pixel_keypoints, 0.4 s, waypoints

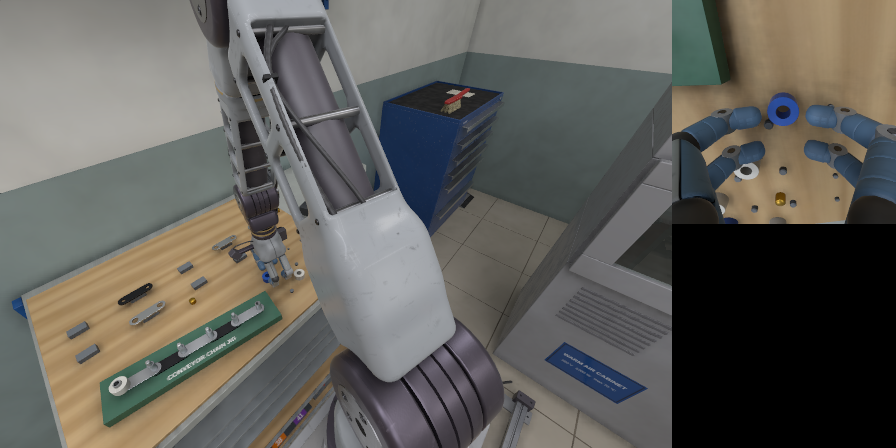R -170 133 743, 0 76 65, -61 -52 60, 37, tips 18 -26 131, 18 27 131, -18 26 130, -18 -26 130. Base. Camera 604, 0 -76 -65

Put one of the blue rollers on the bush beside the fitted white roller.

R431530513441583518434567506t500506500i500492500m500492500r500508500 B500501500
